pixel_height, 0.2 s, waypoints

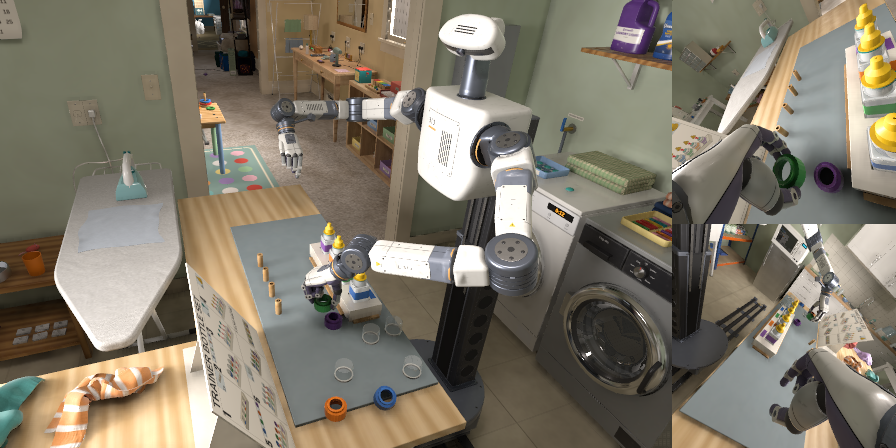R -122 640 1463, 0 100 -1, 35 -1 -94, 16, tips 15 25 124, 15 69 126, 6 43 74, -10 40 66, -22 39 59. L -6 756 900, 0 100 -1, 86 -1 -52, 42, tips 15 -17 124, 24 -74 125, 6 -74 125, -10 -40 59, -21 -40 54. Base. Camera 866, 2 50 86, 100 -4 0

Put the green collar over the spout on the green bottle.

R294171227500500500499t500500500i500500500m500500500r500500500l500500499 L330281136501477499485t501482496i499509498m500509497r500499499l500499499 B500500500
